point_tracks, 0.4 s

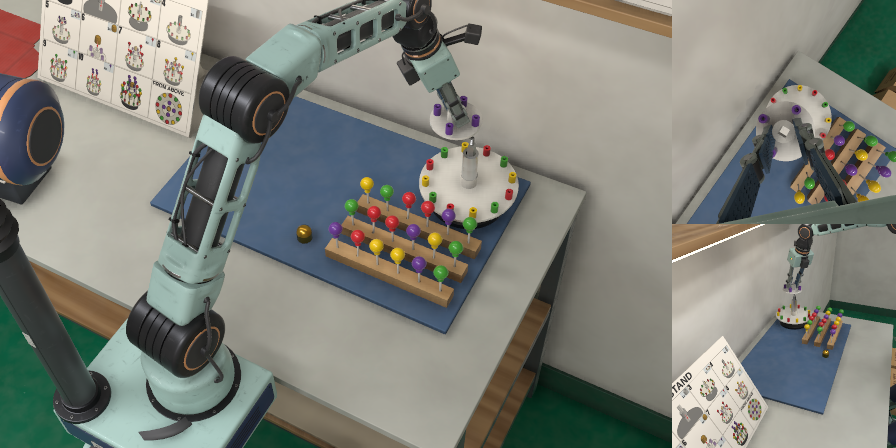R 209 -204 1647, 38 47 80, 34 73 -59, 31. Base. Camera 1421, -6 -62 -78
0: (433.4, 66.9, 1.551)
1: (447.6, 98.4, 1.662)
2: (459.6, 117.3, 1.632)
base: (0.000, 0.000, 0.000)

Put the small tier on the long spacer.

0: (450.1, 76.9, 1.550)
1: (466.5, 110.7, 1.655)
2: (474.7, 126.6, 1.630)
